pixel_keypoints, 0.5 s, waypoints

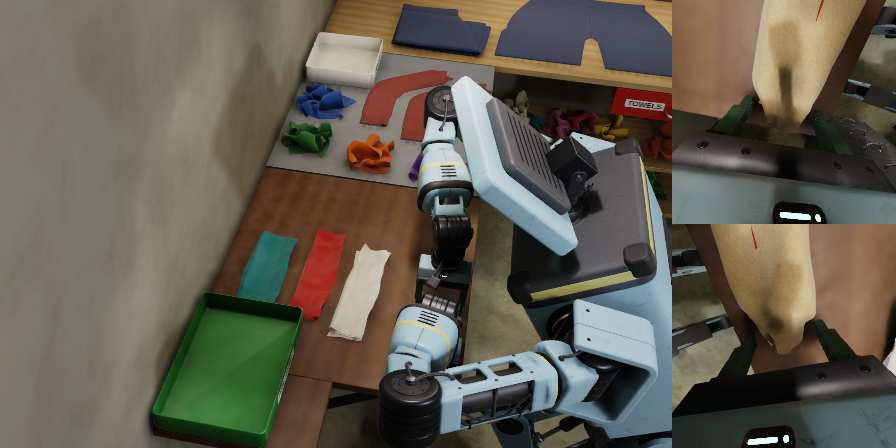R 229 181 1864, -5 79 61, -98 -16 12, 81. L 185 313 1712, -2 70 72, 98 16 -12, 82. Base. Camera 1387, 3 -75 -67

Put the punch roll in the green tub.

R608561502624628502579617502 L595678503613736503564723503 B500500500
